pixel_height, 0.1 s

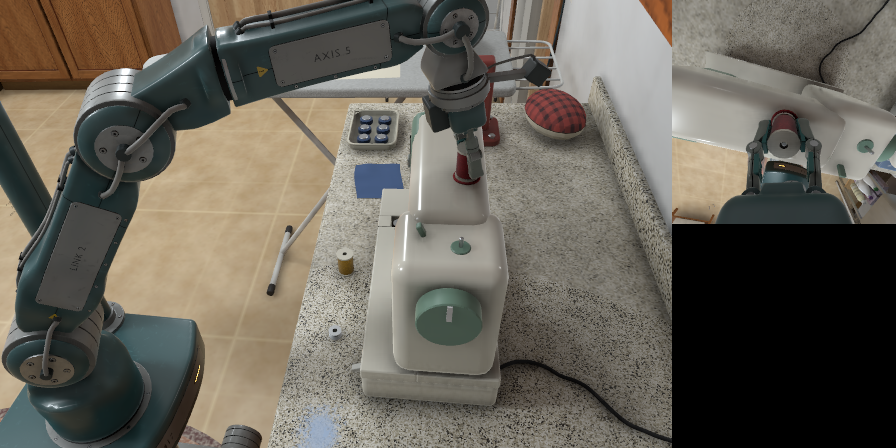R 139 430 596, 20 98 4, 17 1 -99, 28. Camera 736, -5 66 75, 100 8 0

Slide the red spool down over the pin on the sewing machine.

R469160304500500500522
